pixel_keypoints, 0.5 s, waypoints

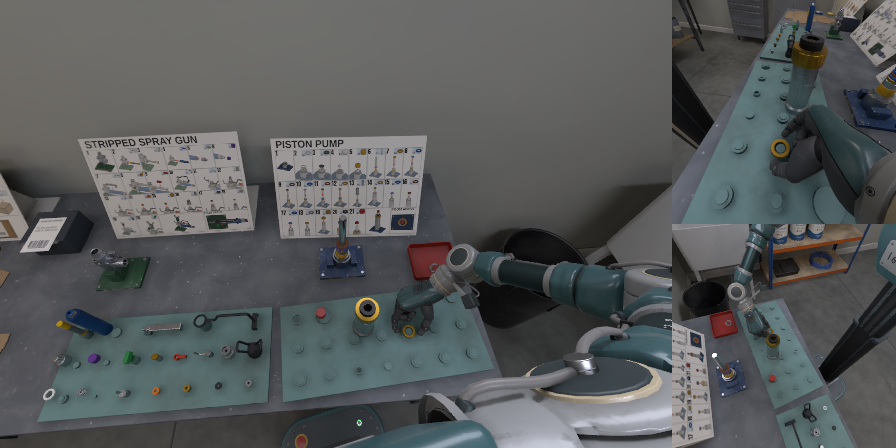R 181 262 738, -4 91 42, -99 -8 7, 26, tips 15 18 124, 15 75 126, 6 43 74, -10 40 66, -22 39 59. Base. Head -15 55. Camera 783, 0 -57 -82

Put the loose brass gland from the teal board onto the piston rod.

R579597501578657502564654501t500508500i500493499m500500500r500500499l500500500 B500500500 E500500
